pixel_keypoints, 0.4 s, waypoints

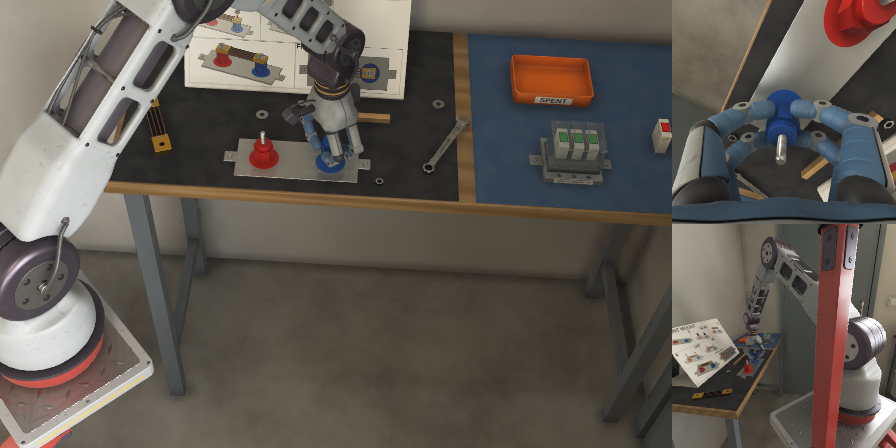R -10 -130 1643, -2 62 78, -52 -68 52, 14, tips 19 -16 130, 18 14 130, -18 15 130, -18 -17 131. Base. Camera 2095, 3 -62 -78

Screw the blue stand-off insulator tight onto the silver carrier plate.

R495317503496396505491385501t500506497i500489494m500490495r500514493 B500500500
